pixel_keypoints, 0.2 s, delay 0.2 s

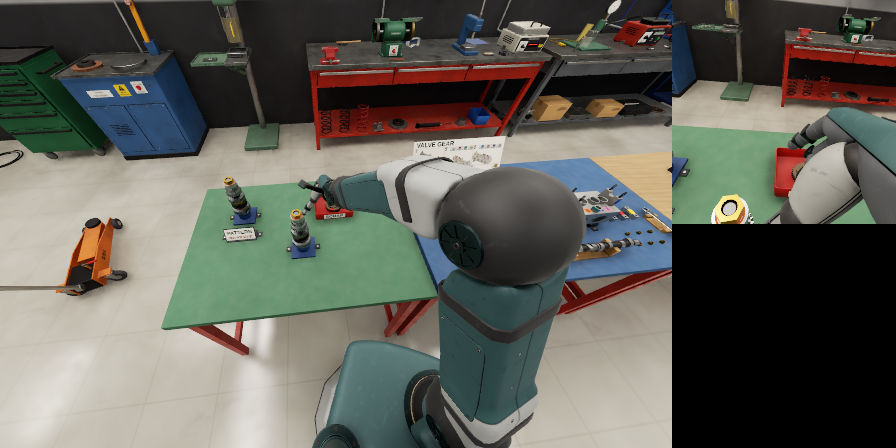R -82 -83 735, -56 41 72, 22 -77 60, 72, tips 15 -12 123, 15 106 124, 6 43 74. Base. Camera 841, 0 -62 -79

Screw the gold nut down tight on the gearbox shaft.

done
